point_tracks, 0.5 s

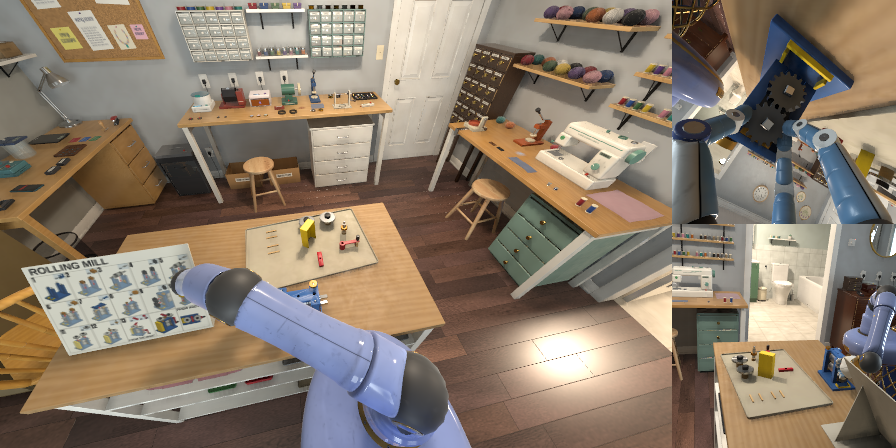R -200 243 727, 83 33 44, -17 -61 77, 23, tips 0 -47 146, 6 2 147, -4 3 146. Base. Camera 784, 0 -70 -72
0: (235.2, 290.5, 0.674)
1: (273.0, 303.7, 0.710)
2: (273.6, 292.2, 0.744)
3: (0.000, -0.047, 0.146)
4: (0.006, 0.002, 0.147)
5: (-0.004, 0.003, 0.146)
base: (0.000, 0.000, 0.000)

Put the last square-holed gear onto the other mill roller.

0: (235.5, 290.5, 0.674)
1: (273.1, 307.5, 0.701)
2: (274.0, 288.9, 0.754)
3: (0.000, -0.069, 0.144)
4: (0.012, 0.006, 0.147)
5: (-0.011, 0.006, 0.147)
